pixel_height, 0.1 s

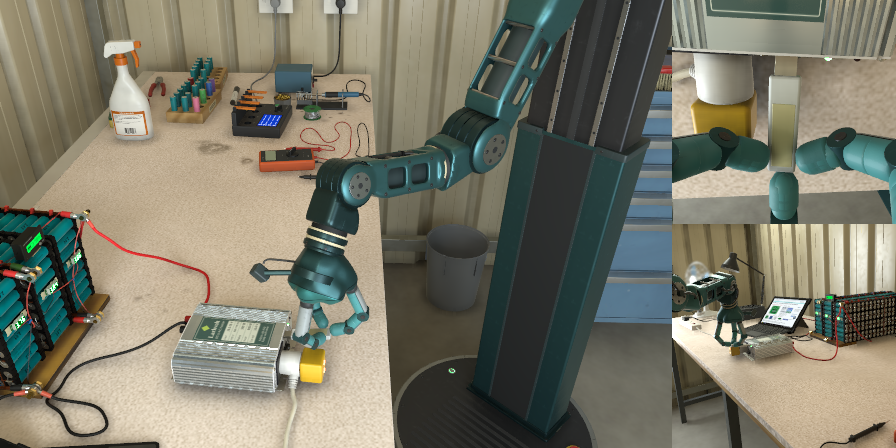R -10 631 687, 7 100 1, 56 -4 83, 15, tips 0 -19 137, 15 9 136, -10 6 136. Camera 687, 0 53 85, 100 0 0

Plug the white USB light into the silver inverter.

R324337051501505507485t500510493i490490491m502499499
